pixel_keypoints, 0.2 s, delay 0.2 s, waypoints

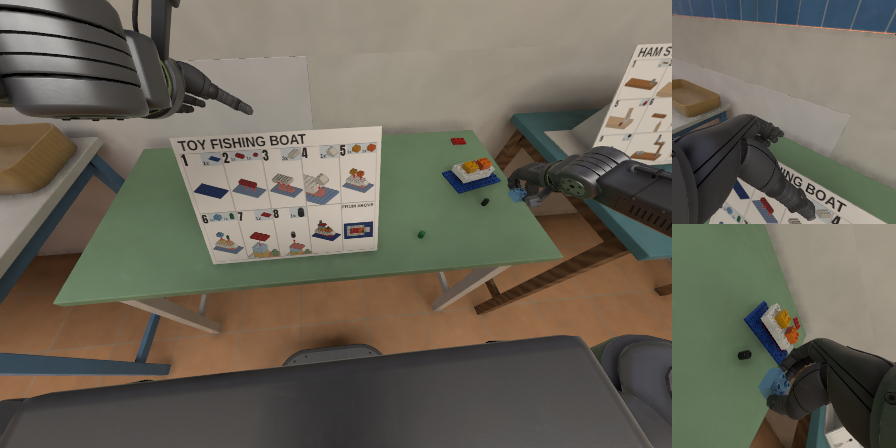R 484 -82 593, 39 45 80, -20 -81 56, 26, tips 13 20 104, 20 59 105, 5 59 105, -8 34 48, -18 34 44. L -166 -186 334, 46 -11 88, 79 50 -35, 81, tips 13 10 103, 18 -89 104, 3 -89 105, -11 -90 102, -24 -88 86. Base. Camera 536, 0 -56 -83

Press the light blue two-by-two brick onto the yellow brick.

R660361586655414586648404569t503529489i498484495m500485494r500501499l500501499 L282243501410327500368296501 B500500500
